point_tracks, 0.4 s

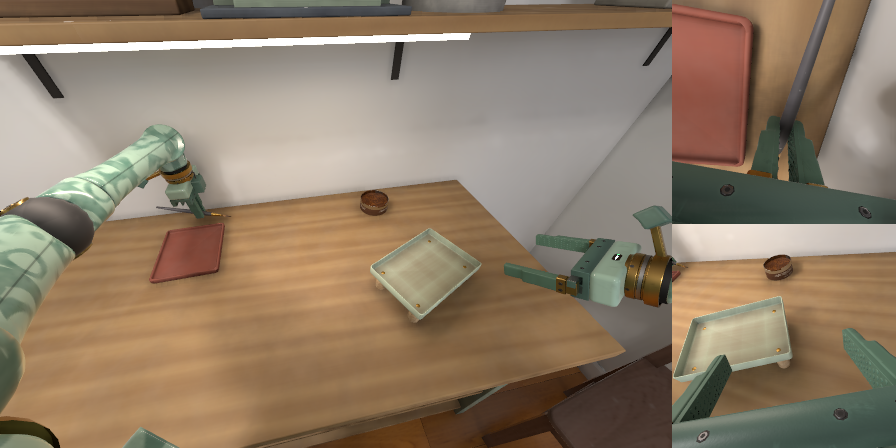R 348 55 454, -52 -13 84, 81 -39 44, 110. L -387 -34 716, 0 68 73, -15 -72 68, 10. Base. Head 19 43. Camera 498, 0 -73 -68
0: (628.7, 273.6, 0.353)
1: (510.4, 270.6, 0.425)
2: (544.3, 238.4, 0.483)
10: (179.5, 176.3, 0.628)
11: (199.9, 207.3, 0.726)
12: (197.5, 214.5, 0.706)
base: (0.000, 0.000, 0.000)
head: (0.331, 0.752)

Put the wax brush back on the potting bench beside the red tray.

0: (628.6, 273.4, 0.353)
1: (510.3, 270.5, 0.425)
2: (544.2, 238.3, 0.483)
10: (179.4, 182.4, 0.640)
11: (198.2, 213.4, 0.734)
12: (196.6, 218.2, 0.721)
